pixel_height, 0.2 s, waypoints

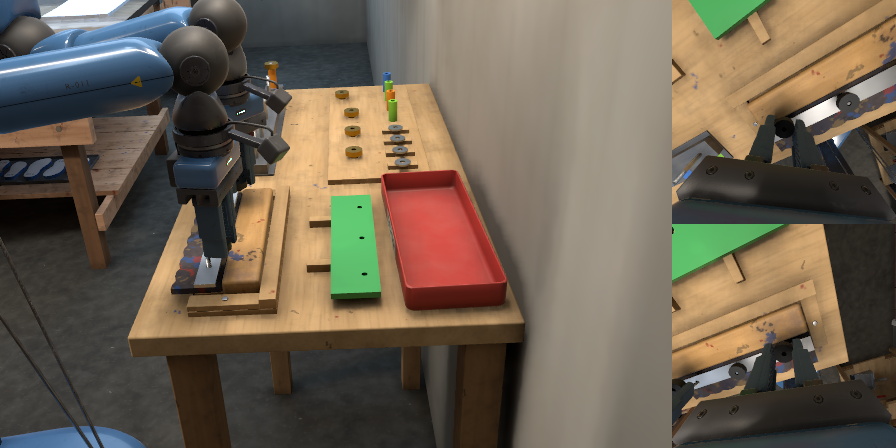R -162 425 742, 0 100 0, -17 0 -98, 26. L -164 426 921, 0 100 0, -64 0 -77, 26. Base. Camera 492, -2 48 88, 100 4 0

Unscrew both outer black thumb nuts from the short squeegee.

R239241063500500500474 L252180062500502500474 B500501501
